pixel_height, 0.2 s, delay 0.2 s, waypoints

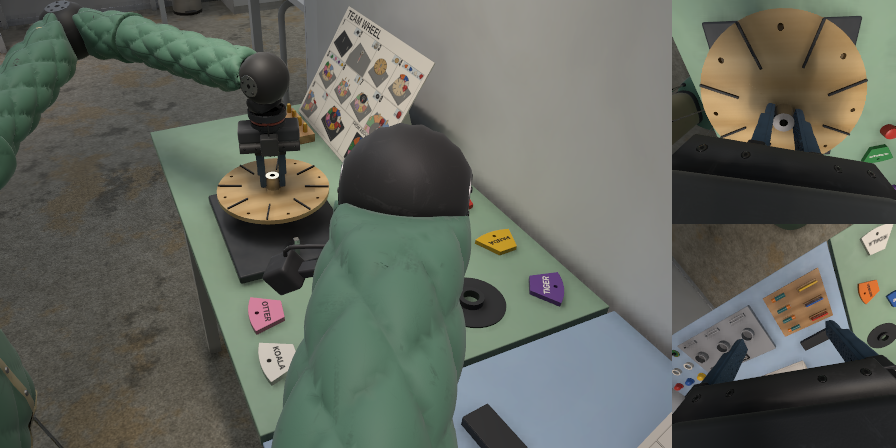R 43 419 316, 0 100 0, -15 0 99, 110. L -128 608 953, 0 100 0, 99 0 11, 26. Base. Camera 706, 0 60 80, 100 1 0

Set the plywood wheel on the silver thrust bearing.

R388388287500499500500 L272181092500500500474 B500499500
